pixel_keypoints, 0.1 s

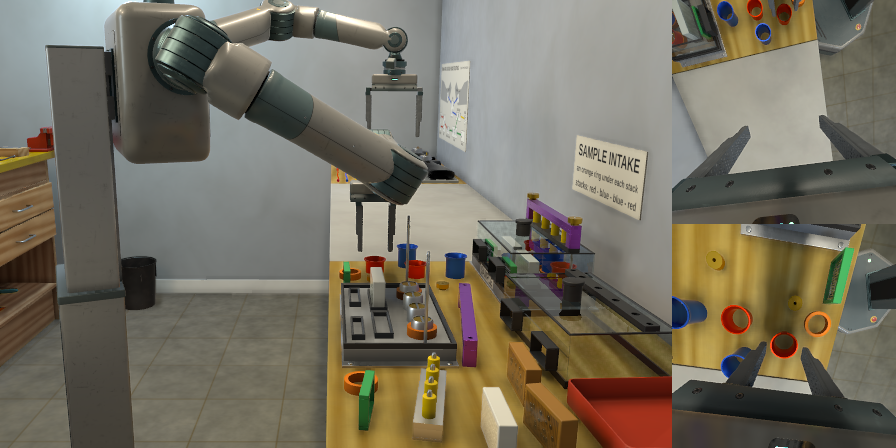R 99 56 1633, 0 97 22, -100 0 0, 64. L 167 -266 1880, 0 98 22, -100 -2 6, 128. Base. Camera 483, 0 -98 -22

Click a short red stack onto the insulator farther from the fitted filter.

R540463499 L557300500 B500500500
